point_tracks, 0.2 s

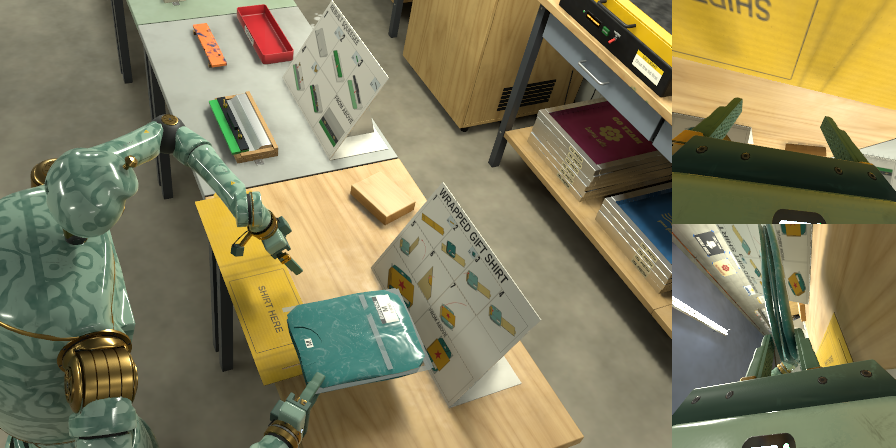R -38 328 1489, 47 -60 64, -10 69 72, 30. L -116 69 1793, 38 49 78, -38 -69 62, 110. Base. Camera 1409, 10 -69 -72
0: (286.3, 429.6, 1.412)
1: (317.5, 376.9, 1.471)
2: (315.5, 389.8, 1.507)
10: (265.4, 227.4, 1.700)
11: (279.0, 232.8, 1.834)
12: (296.9, 270.4, 1.753)
base: (0.000, 0.000, 0.000)

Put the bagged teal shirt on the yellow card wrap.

0: (285.5, 429.7, 1.411)
1: (316.5, 378.0, 1.473)
2: (315.0, 388.2, 1.502)
10: (264.5, 227.3, 1.698)
11: (278.4, 232.6, 1.832)
12: (296.2, 270.3, 1.752)
base: (-0.032, 0.001, -0.002)
